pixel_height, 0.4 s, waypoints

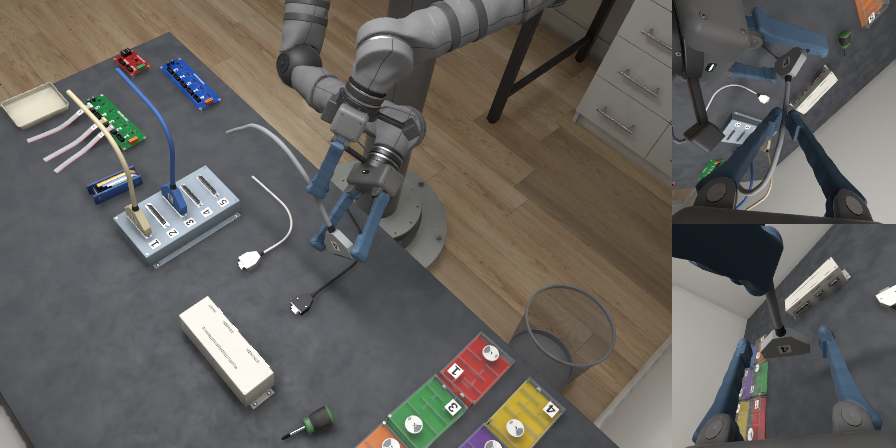R 77 923 603, -43 36 -83, -54 63 56, 105. L 36 827 659, -33 88 -33, -23 -42 -88, 8. Camera 1073, 6 82 58, 100 -8 0

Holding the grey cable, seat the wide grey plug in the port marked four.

R338246150500500500429 L318185246500500500492
